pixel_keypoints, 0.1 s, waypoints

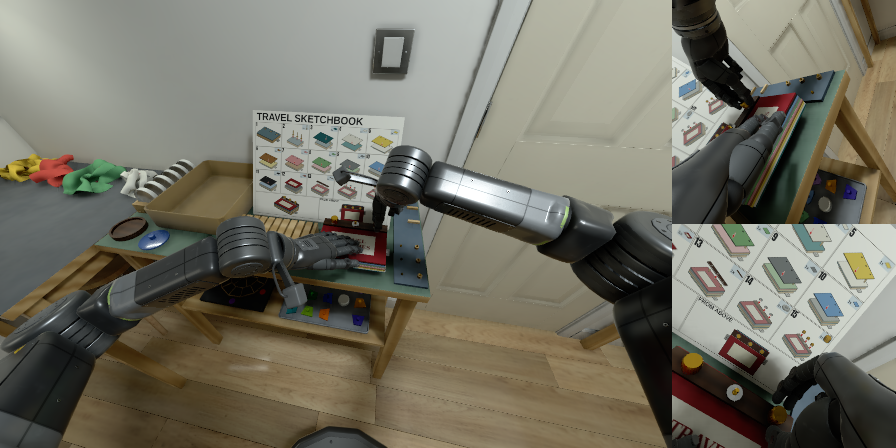R 105 -4 560, -4 73 68, 20 -66 72, 23, tips 15 27 124, 24 64 126, 6 66 125, -10 40 66, -22 39 59. L -25 118 500, 10 67 74, -77 52 -37, 30, tips 56 -104 75, 27 -143 96, 4 -153 102, -18 -145 98, -40 -123 85. Base. Head 4 33. Camera 1259, -1 -73 -68

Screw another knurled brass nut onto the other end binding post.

R550434502541503507539490496t500504499i499497499m500497499r500500499l501500499 L481532522480590515493576507t500500500i500499500m501521518r500501501l500501501 B500500500 E500501
